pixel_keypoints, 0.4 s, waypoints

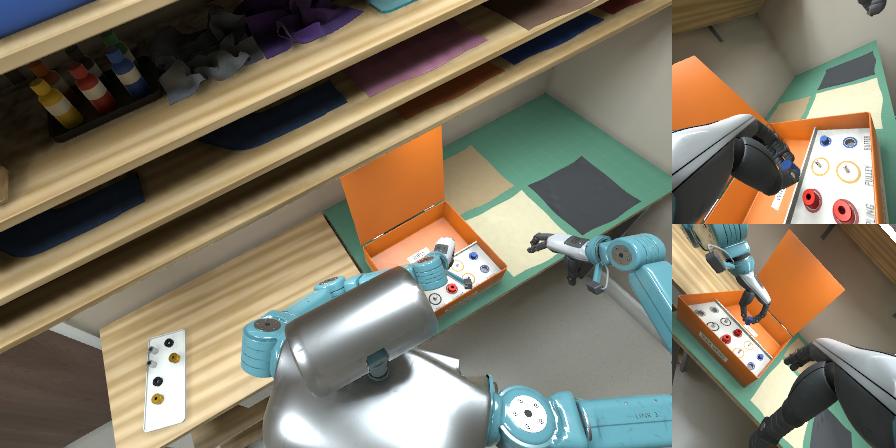R 536 100 937, 16 54 83, -55 -65 53, 96, tips 15 -12 123, 21 106 124, 4 106 125. L 328 106 1099, 33 42 84, -23 90 -37, 9, tips 15 -33 124, 21 -58 125, 4 -57 125. Base. Camera 1178, -16 -54 -83

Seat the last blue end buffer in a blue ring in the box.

R730522500733584500694534500 L641526510641554511642544508t502481494i500512495m500506497 B500500500
